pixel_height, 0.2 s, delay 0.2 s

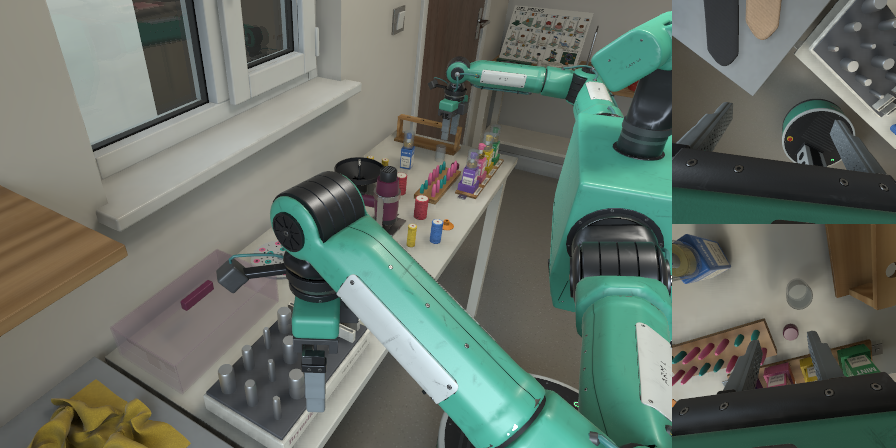R 376 662 1504, -1 100 -1, 63 1 78, 51. L -22 468 394, -2 100 -1, 3 1 100, 110. Base. Camera 783, 0 56 83, 100 0 0

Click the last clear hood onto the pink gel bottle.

R442134097501503500500 L318358315500500500500 B500500500
